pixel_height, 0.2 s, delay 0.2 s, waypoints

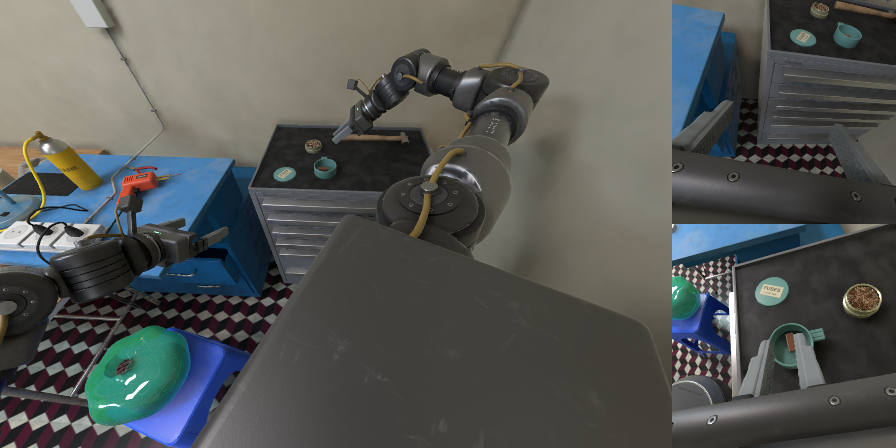R 3 390 702, -73 68 5, 6 0 100, 23. L -315 416 340, 20 53 82, 97 0 -24, 105. Camera 534, 0 76 65, 100 0 0

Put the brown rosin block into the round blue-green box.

done
